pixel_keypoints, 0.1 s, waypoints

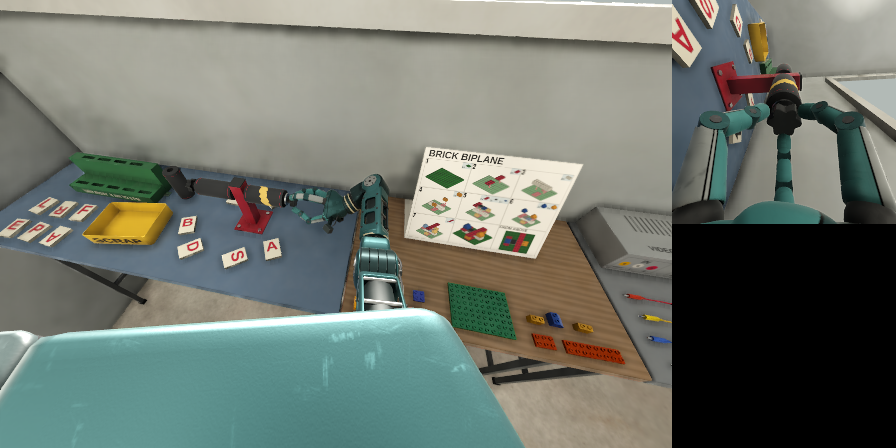R -121 -72 699, -98 -16 12, 11 -94 -33, 40, tips 0 -28 152, 24 14 152, -24 14 153. Base. Head 86 52. Camera 653, 0 -62 -79

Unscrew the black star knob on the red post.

R498473499460473496460455504t500511495i485491493m515491493 B500500500 E496500
